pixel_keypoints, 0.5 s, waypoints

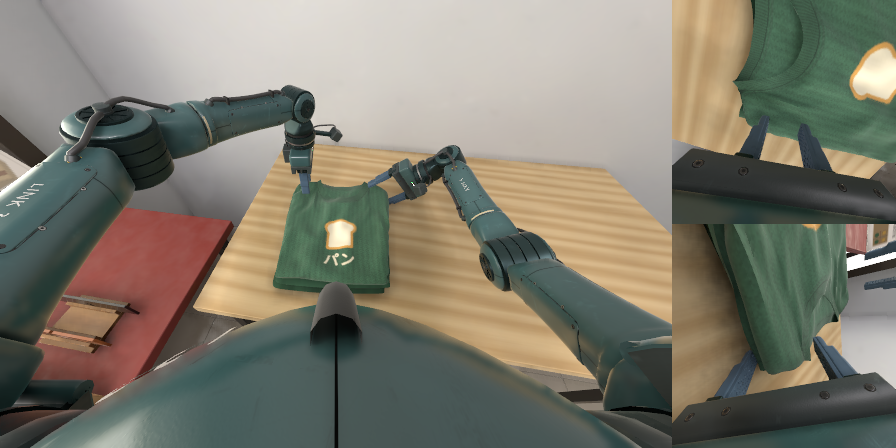R 136 -95 694, -75 31 58, -64 -57 -51, 79. L -82 -113 624, 0 64 77, 1 76 -64, 41. Base. Head 0 50. Camera 523, 0 -64 -77

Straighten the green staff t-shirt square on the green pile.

R579426495549464492534436499 L465379499469449500470428499 B500500500 E501500
